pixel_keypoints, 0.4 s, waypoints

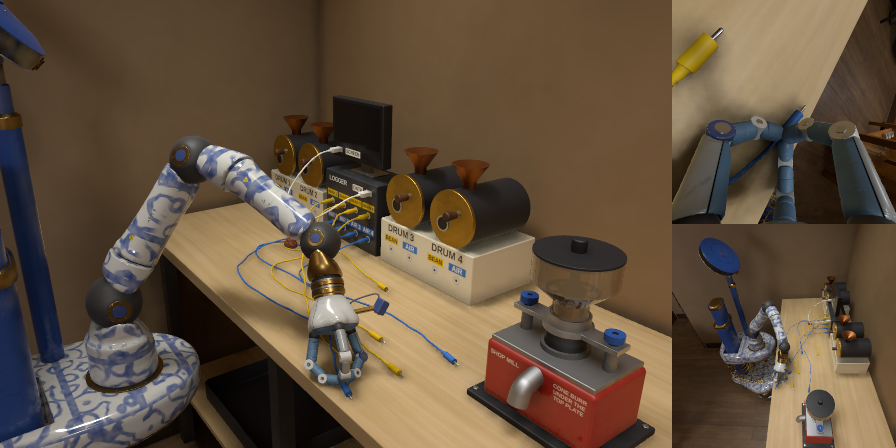R 12 270 995, 16 94 -29, -74 -8 -67, 1, tips 0 -10 132, 5 3 130, -8 7 132. Base. Camera 599, -1 -94 -34

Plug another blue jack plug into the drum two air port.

R491628491510731493505733495t500507496i493496496m509493493 B500500500
